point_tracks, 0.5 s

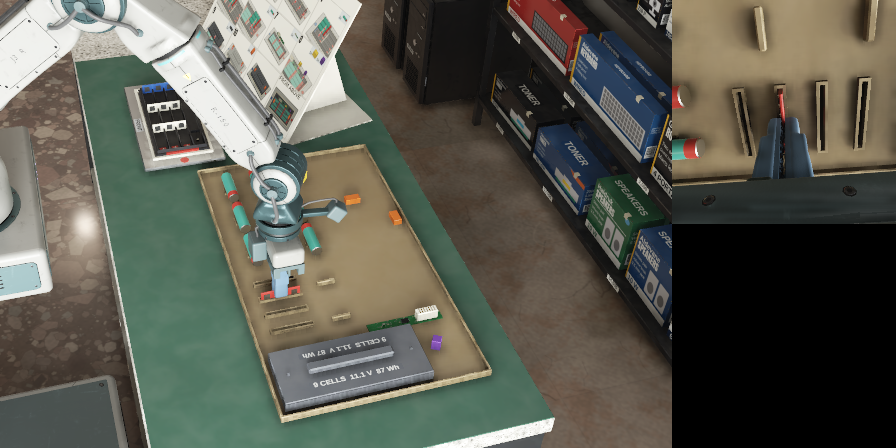R -88 98 1532, -3 76 65, 30 63 -71, 2. Base. Camera 1105, 4 -76 -65
0: (278.5, 227.9, 1.453)
1: (277.0, 281.3, 1.539)
2: (280.7, 290.7, 1.524)
base: (0.000, 0.000, 0.000)

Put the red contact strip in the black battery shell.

0: (266.2, 193.9, 1.454)
1: (265.6, 249.5, 1.540)
2: (268.9, 257.9, 1.525)
